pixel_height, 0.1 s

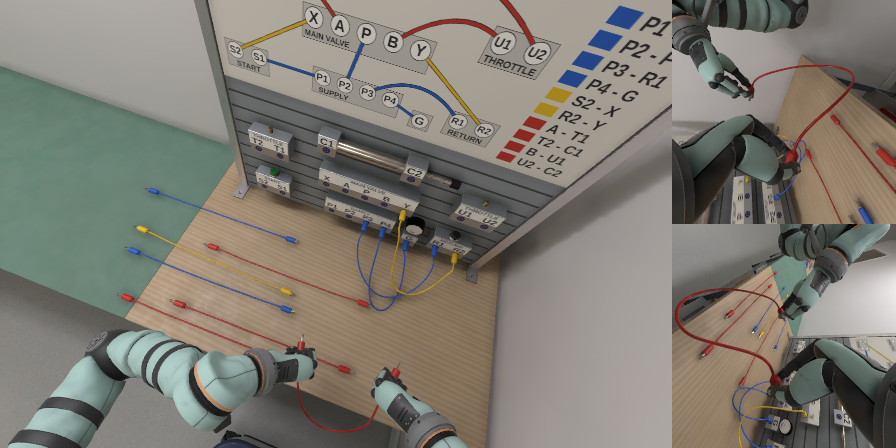R 161 580 34, 29 84 46, -83 -2 56, 3, tips 14 29 105, 13 50 106, 6 38 54. L 2 623 82, 8 86 50, -99 3 11, 3, tips 13 -28 104, 13 -50 105, 6 -37 54. Base. Camera 809, 9 86 50, 99 -11 0

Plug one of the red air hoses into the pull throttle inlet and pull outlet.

R392379228500500500497t501508498i501492498m500500500 L299350185500500500497t500495498i501505498m500500500 B500500500
